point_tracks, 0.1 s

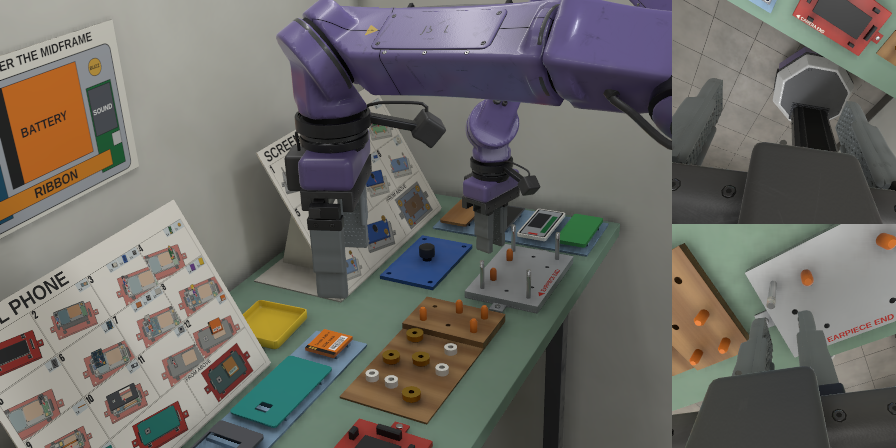R 264 29 1521, 7 90 43, 71 -34 61, 24. L 8 34 878, 7 90 43, 21 -43 88, 94. Base. Camera 803, -7 -90 -43
0: (490.3, 175.2, 1.470)
1: (481.8, 244.6, 1.508)
2: (497.4, 235.6, 1.535)
10: (333.8, 143.7, 0.827)
11: (353.9, 232.4, 0.928)
12: (330.1, 286.6, 0.828)
base: (0.000, 0.000, 0.000)

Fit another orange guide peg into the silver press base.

0: (486.0, 191.8, 1.410)
1: (477.6, 263.7, 1.448)
2: (493.8, 253.8, 1.475)
10: (332.8, 144.7, 0.826)
11: (353.0, 233.2, 0.928)
12: (329.1, 287.6, 0.828)
